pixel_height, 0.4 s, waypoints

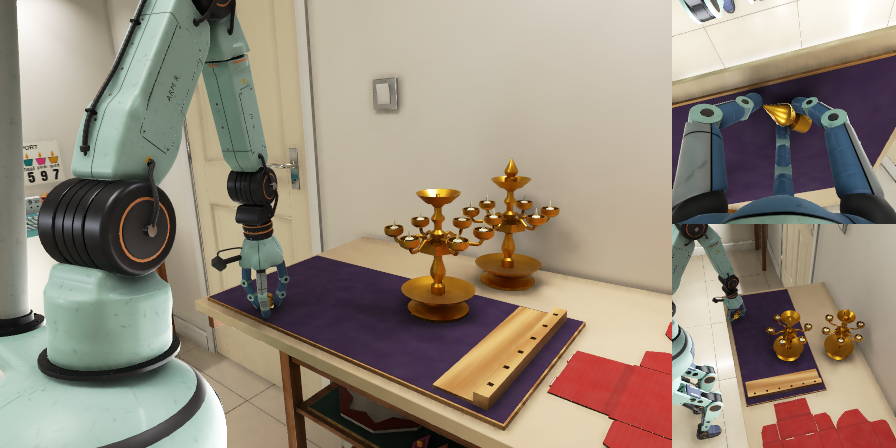R -167 388 883, 0 100 9, -9 -9 99, 34, tips 0 -36 147, 18 8 150, -18 8 150. Base. Camera 418, -1 25 97, 100 6 0

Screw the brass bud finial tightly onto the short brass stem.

R265299033500500500484t500500500i488496496m510496496 B500500500
